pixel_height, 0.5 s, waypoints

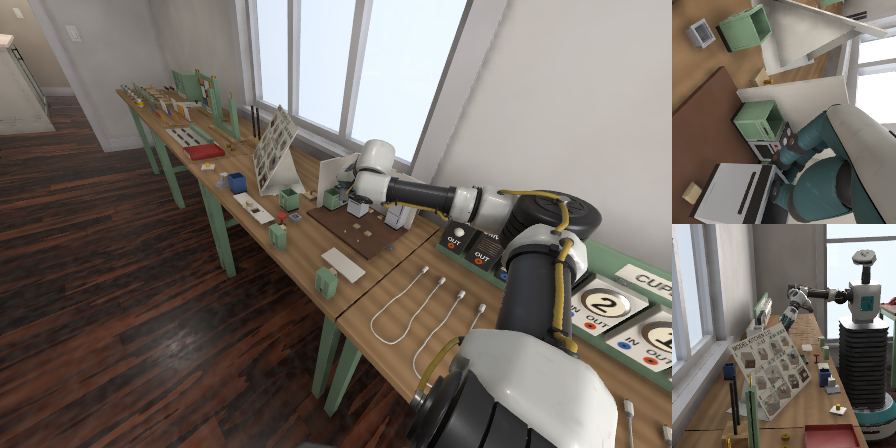R 101 348 623, 37 84 40, -72 -1 69, 0, tips 14 38 124, 24 52 126, 6 53 125, -10 43 56, -22 42 51. Base. Head -45 30. Camera 503, 8 61 79, 99 -13 0

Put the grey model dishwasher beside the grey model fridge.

R375182156501501500500t501511496i499495498m499496498r500500500l500500500 B500500500 E504501
